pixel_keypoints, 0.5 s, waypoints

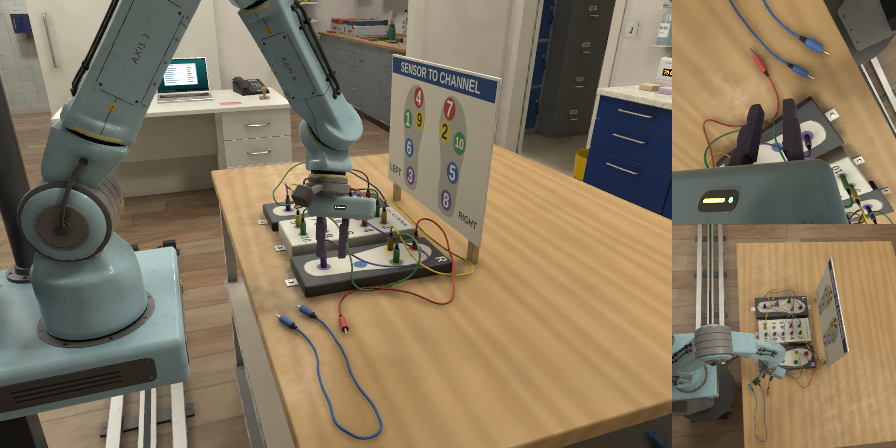R -19 41 812, -6 100 6, -99 -6 15, 23. Base. Camera 480, 0 -91 -41

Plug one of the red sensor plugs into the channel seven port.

R487500542509605500482609484 B500500500
